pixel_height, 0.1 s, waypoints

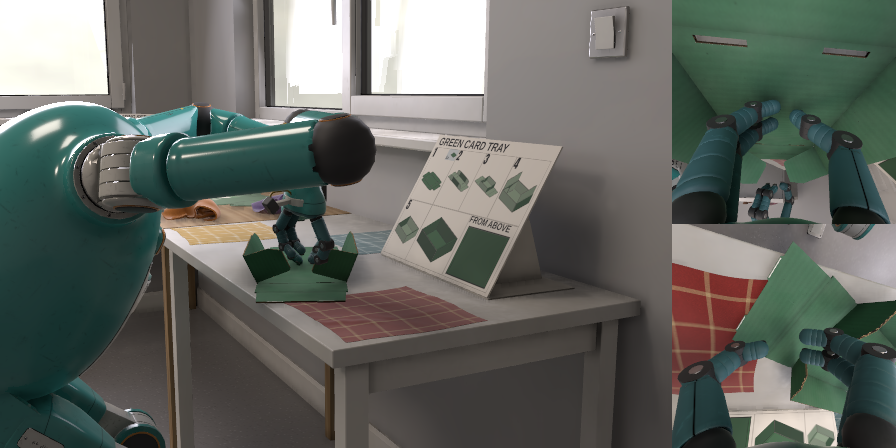R -57 296 1358, -1 98 18, -66 -14 73, 30, tips 0 -24 130, 12 23 131, -12 23 131. L -67 341 1594, 5 88 -46, 100 -2 7, 11, tips 0 15 145, 12 -12 145, -12 -14 147. Base. Camera 365, 0 17 99, 100 1 0

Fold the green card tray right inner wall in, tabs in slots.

R304259068500500500501t500500500i500500500m500500500 L301259018500500501518t500500500i500465507m500500500 B500500500
